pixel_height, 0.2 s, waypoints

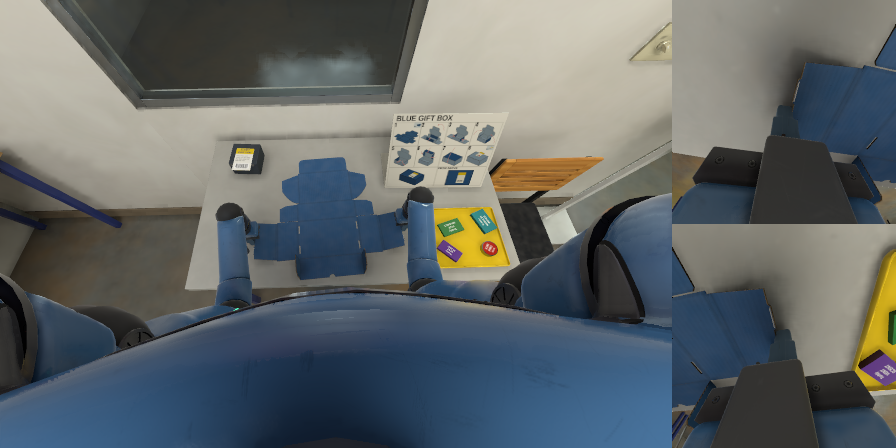R 262 887 384, 0 100 0, 100 0 10, 0. L -319 887 326, -1 100 0, 100 1 10, 0. Base. Head -6 66. Camera 918, 0 91 41, 100 0 0

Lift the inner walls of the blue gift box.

R393223069500499500500 L260235069500499499500 B500500500 E504500
